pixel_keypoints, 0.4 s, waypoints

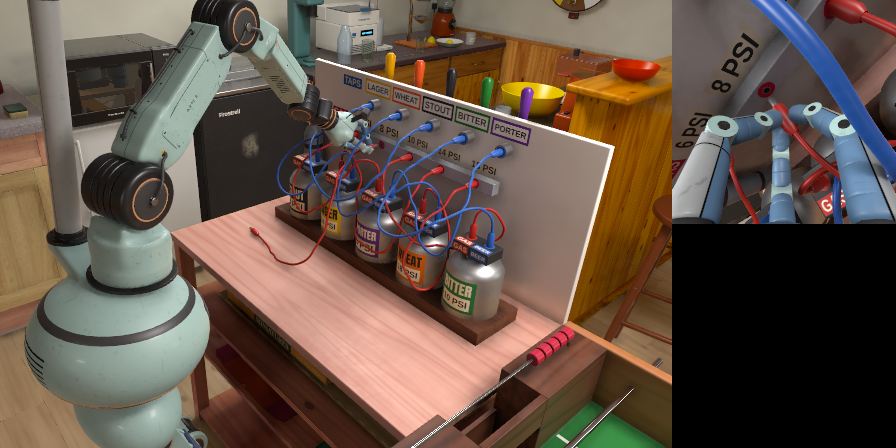R 84 -218 1589, 65 34 68, -38 92 -9, 9, tips 0 -10 144, 14 6 146, -12 3 145. Base. Camera 844, 3 -88 -47

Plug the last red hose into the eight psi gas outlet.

R503354504533377502530387503t500509495i480491489m516494491
